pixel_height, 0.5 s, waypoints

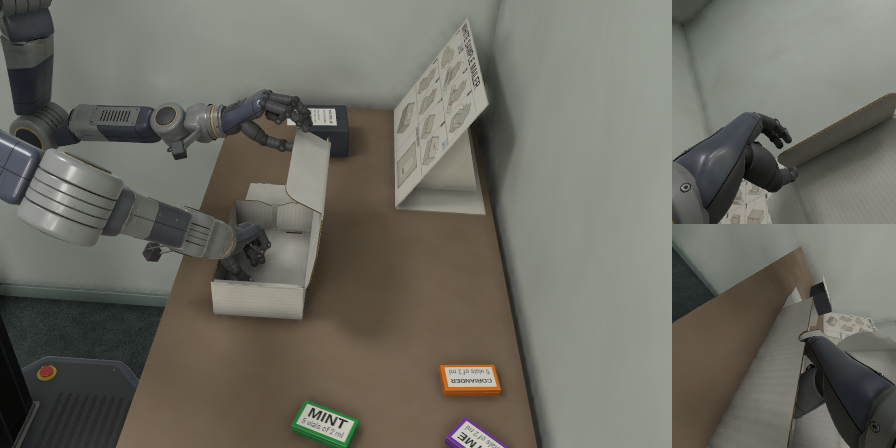R -117 878 953, 43 90 1, 6 -4 100, 48, tips 13 18 124, 21 79 124, 6 83 125, -10 41 65, -21 39 58. L -40 644 1059, 90 40 -18, -40 92 2, 36, tips 15 -21 124, 26 -72 125, 6 -73 125, -10 -41 60, -21 -39 55. Base. Camera 895, 3 62 78, 100 -4 0

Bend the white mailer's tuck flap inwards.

R252279002497500501508t502494501i503503501m500500500r500500500l500500500 L272122273500500505504t500502499i498497500m500499500r500500506l500500503 B500500500
